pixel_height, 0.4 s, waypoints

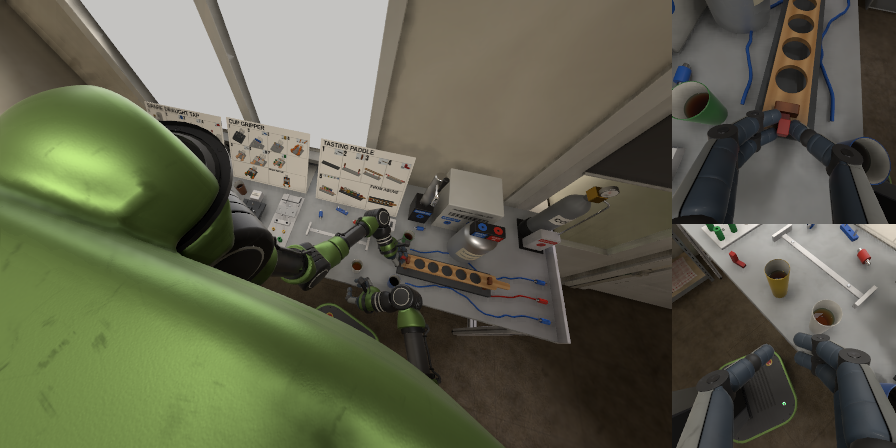R 70 865 168, -35 79 50, 80 -2 60, 21, tips 0 -20 146, 12 19 147, -12 18 146. L 280 910 297, 64 76 -12, -17 -1 -99, 8, tips 0 12 145, 12 -12 147, -12 -14 147. Base. Camera 990, 0 89 45, 100 0 0

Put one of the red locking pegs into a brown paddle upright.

R354286124500500500501t500500500i500500500m500500500 L403257081500500500492t500495498i500506498m500504499 B500500500
